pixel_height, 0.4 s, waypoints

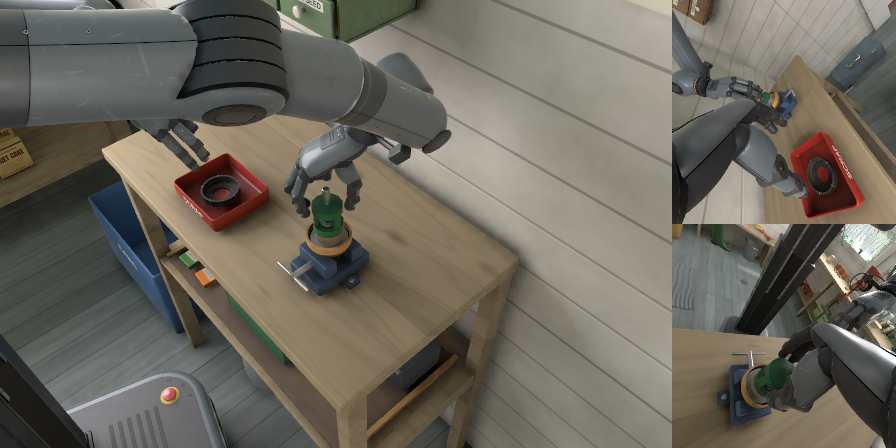R -41 636 643, 0 100 0, -100 0 -4, 52, tips 17 12 124, 27 81 125, 6 81 125, -13 40 67. L -294 619 772, 21 94 26, -76 -1 65, 86, tips 17 5 124, 28 -98 125, 6 -98 124, -13 -40 66. Base. Camera 788, -3 73 69, 100 4 0

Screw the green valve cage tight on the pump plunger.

R326203150500500500501t500500500i500500500m500500500r500500500 L177147169500500500501t500500500i500500500m500499500r500500500 B500500500
